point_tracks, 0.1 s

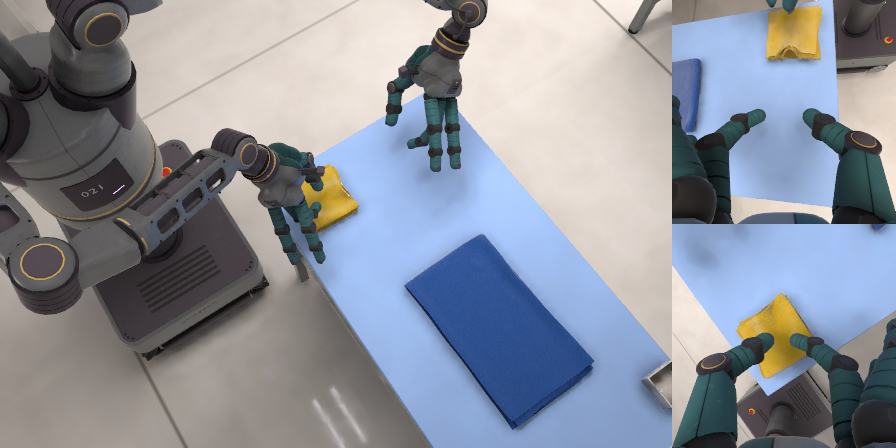R -54 -70 1661, 46 25 86, -6 97 -25, 26, tips 0 -32 231, 37 163 208, 0 23 234, -37 164 207. L 176 -247 1689, -37 71 60, -53 -69 49, 65, tips 0 48 232, 37 -164 206, 0 -45 235, -37 -165 206. Camera 2396, -5 -37 -93
0: (289.6, 181.3, 1.558)
1: (314.5, 186.8, 1.666)
2: (313.2, 204.2, 1.655)
3: (0.000, -0.032, 0.231)
4: (0.037, 0.163, 0.208)
5: (0.000, 0.023, 0.234)
6: (-0.037, 0.164, 0.207)
10: (423.8, 89.3, 1.616)
11: (393.6, 117.7, 1.709)
12: (412.6, 138.1, 1.668)
13: (0.000, 0.048, 0.232)
14: (0.037, -0.164, 0.206)
15: (0.000, -0.045, 0.235)
16: (-0.037, -0.165, 0.206)

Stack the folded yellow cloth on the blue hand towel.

0: (287.7, 183.7, 1.560)
1: (313.1, 188.9, 1.667)
2: (313.1, 204.1, 1.656)
3: (0.000, -0.026, 0.230)
5: (0.000, 0.020, 0.233)
6: (-0.037, 0.162, 0.209)
10: (423.8, 89.3, 1.616)
11: (393.6, 117.7, 1.709)
12: (412.6, 138.0, 1.668)
15: (0.000, -0.044, 0.234)
16: (-0.037, -0.165, 0.205)
